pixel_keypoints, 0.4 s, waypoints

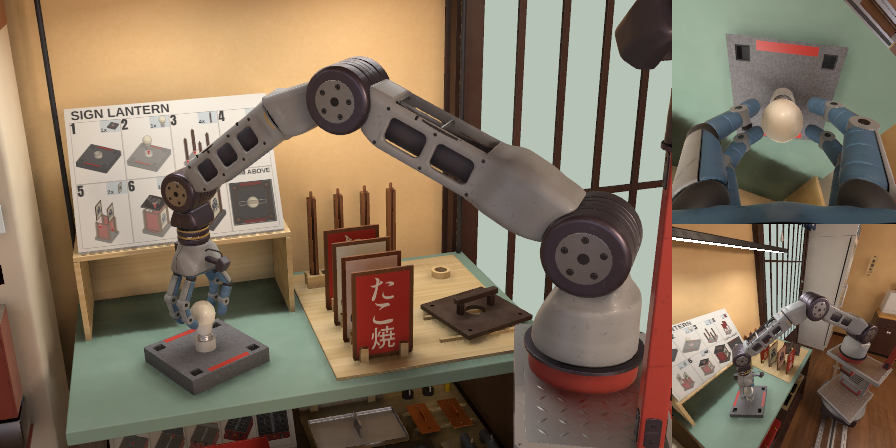R -257 169 1580, 3 93 36, -65 29 -70, 51, tips 18 -34 146, 18 34 146, -18 34 147, -18 -34 146. Base. Camera 1621, -3 -93 -36

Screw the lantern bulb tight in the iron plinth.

R360544500366617507365644493t500500500i500500500m500500500r500500500
